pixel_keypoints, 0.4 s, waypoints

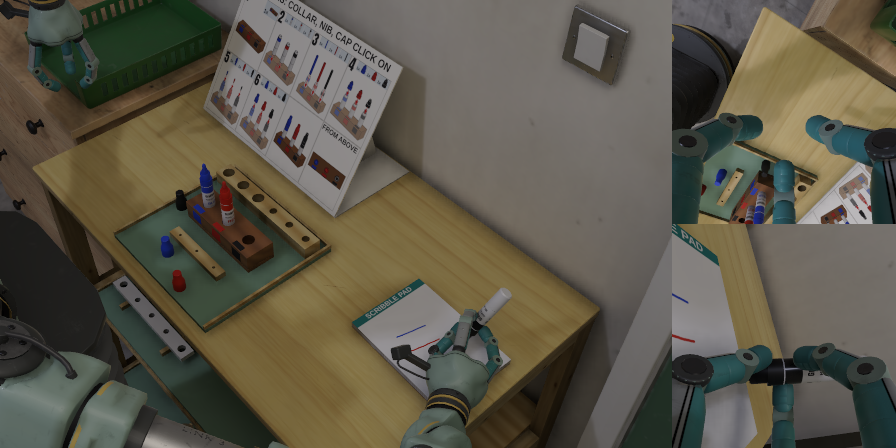R 205 156 1230, 32 -61 73, 77 -29 -57, 23, tips 0 -19 145, 15 9 145, -19 10 146. L -464 -256 1412, -1 69 72, -19 -71 68, 40, tips 0 28 147, 24 -14 146, -24 -14 147. Base. Camera 1065, 1 -69 -72

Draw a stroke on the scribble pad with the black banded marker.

R616741501626656498641650505t499506497i497500499m511491494 L218190500235264501234296499t500500500i500500500m500500500 B500500500
